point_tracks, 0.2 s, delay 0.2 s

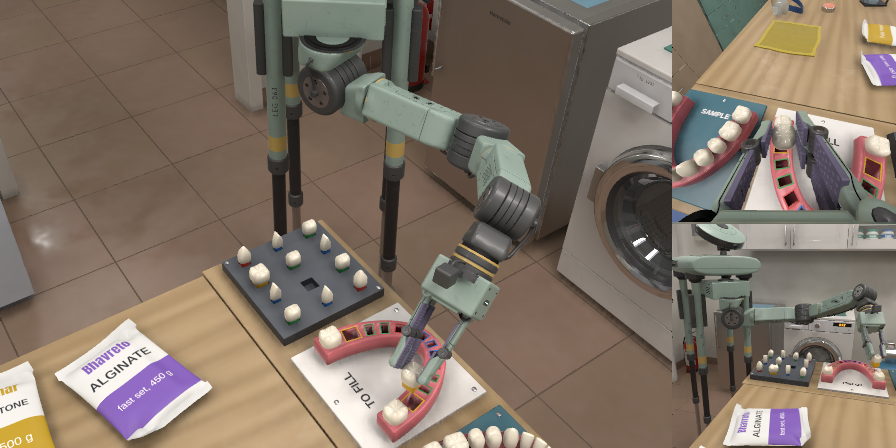R 109 191 1053, -50 87 2, -74 -44 50, 29. Base. Camera 933, 1 -75 -66
0: (459.1, 287.0, 1.050)
1: (429.2, 372.7, 1.040)
2: (400.5, 353.4, 1.065)
base: (0.000, 0.000, 0.000)

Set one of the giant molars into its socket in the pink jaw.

0: (461.2, 299.9, 1.059)
1: (422.1, 378.7, 1.057)
2: (410.7, 370.7, 1.067)
